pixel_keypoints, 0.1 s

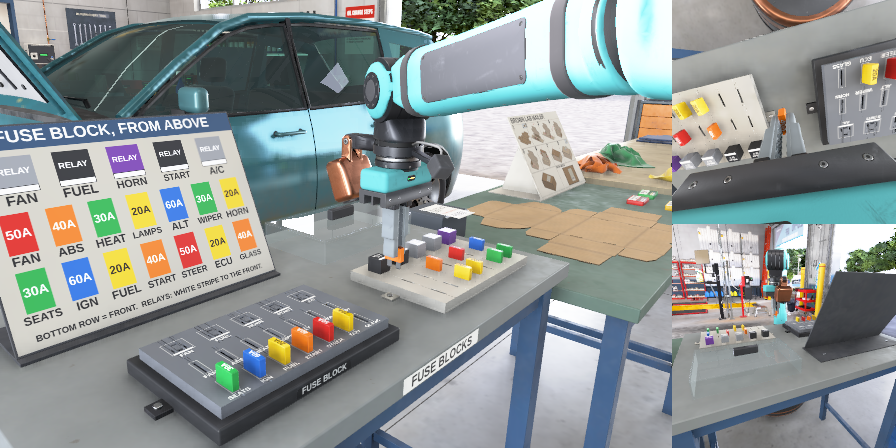R 86 34 775, -1 96 29, -68 21 -71, 8. Camera 354, 1 -96 -28

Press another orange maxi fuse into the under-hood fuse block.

R539428418540555418531560424
